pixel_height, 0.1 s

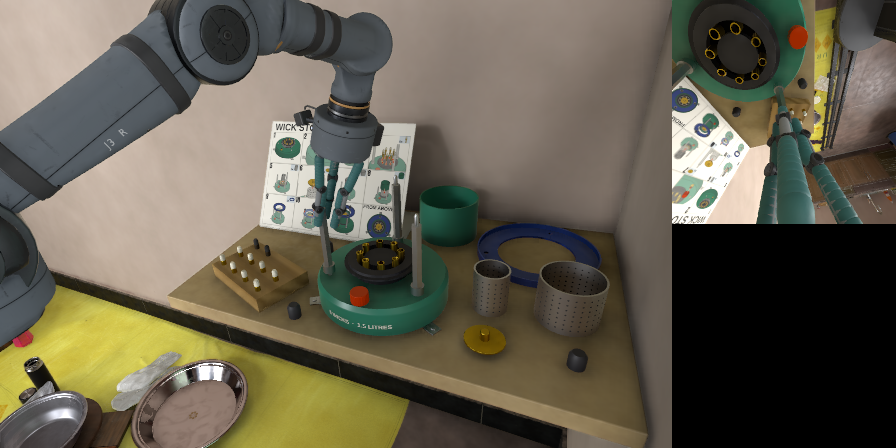R -52 331 660, -27 95 14, 3 15 -99, 19. Base. Camera 523, -5 46 88, 99 11 0

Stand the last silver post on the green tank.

R326219187500500500492 B500500500
